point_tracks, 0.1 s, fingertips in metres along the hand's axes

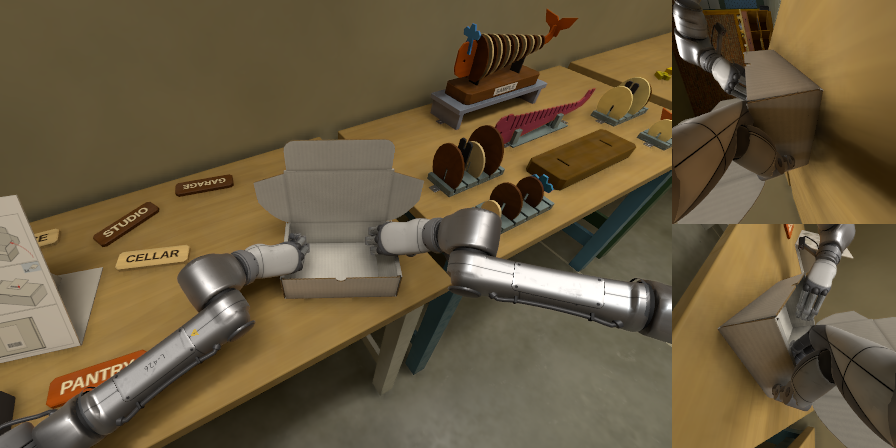R 120 50 761, -3 9 100, -100 -1 -3, 21, tips 16 34 133, 25 72 135, 6 69 134, -11 69 132. L -110 55 758, -2 -27 96, -100 2 -2, 5, tips 17 -40 134, 23 -61 134, 6 -62 134, -11 -61 131. Base. Head 0 47. Camera 636, 0 -68 -73
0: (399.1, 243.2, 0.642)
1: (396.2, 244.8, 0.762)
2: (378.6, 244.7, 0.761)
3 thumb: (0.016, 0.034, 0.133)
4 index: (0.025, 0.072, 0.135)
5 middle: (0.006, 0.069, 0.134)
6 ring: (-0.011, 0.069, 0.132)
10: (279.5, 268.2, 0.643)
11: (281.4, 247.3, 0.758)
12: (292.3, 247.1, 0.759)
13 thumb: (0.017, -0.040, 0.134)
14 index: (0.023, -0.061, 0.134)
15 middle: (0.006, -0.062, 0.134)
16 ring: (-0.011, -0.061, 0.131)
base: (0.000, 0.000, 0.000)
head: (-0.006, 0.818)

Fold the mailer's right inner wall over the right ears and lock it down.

0: (399.3, 247.1, 0.643)
1: (392.7, 244.4, 0.764)
2: (383.1, 244.4, 0.763)
3 thumb: (0.015, 0.044, 0.130)
4 index: (0.024, 0.063, 0.132)
5 middle: (0.006, 0.066, 0.134)
6 ring: (-0.011, 0.068, 0.132)
10: (279.4, 270.1, 0.647)
11: (282.6, 248.8, 0.763)
12: (291.3, 248.7, 0.763)
13 thumb: (0.015, -0.056, 0.128)
14 index: (0.023, -0.055, 0.132)
15 middle: (0.006, -0.058, 0.132)
16 ring: (-0.011, -0.057, 0.130)
head: (-0.003, 0.819)
